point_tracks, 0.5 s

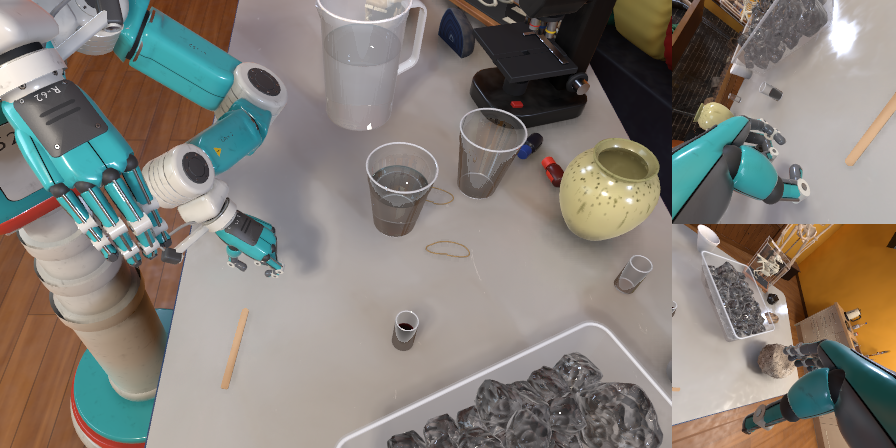R -142 -11 360, -1 64 77, 71 55 -44, 63, tips 10 -8 81, 14 69 82, 3 70 83, -8 70 80, -19 69 68. L -100 62 678, -1 63 77, -97 -21 16, 15, tips 10 -13 72, 11 -47 73, 4 -29 49, -7 -27 43, -14 -26 39. Camera 638, 1 -64 -77
0: (54.2, 49.4, 0.268)
1: (92.0, 175.9, 0.379)
2: (159.2, 242.2, 0.342)
3: (0.010, -0.008, 0.081)
4: (0.014, 0.069, 0.082)
5: (0.003, 0.070, 0.083)
6: (-0.008, 0.070, 0.080)
7: (-0.019, 0.069, 0.068)
10: (244.4, 210.0, 0.585)
11: (243.1, 268.8, 0.680)
12: (268.8, 274.7, 0.675)
13: (0.010, -0.013, 0.072)
14: (0.011, -0.047, 0.073)
15: (0.004, -0.029, 0.049)
16: (-0.007, -0.027, 0.043)
17: (-0.014, -0.026, 0.039)

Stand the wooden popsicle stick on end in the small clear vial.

0: (53.7, 49.6, 0.268)
1: (92.0, 176.1, 0.379)
2: (159.1, 242.3, 0.342)
10: (230.4, 256.8, 0.605)
11: (230.8, 309.0, 0.699)
12: (256.9, 312.2, 0.696)
13: (0.011, -0.014, 0.072)
14: (0.011, -0.049, 0.073)
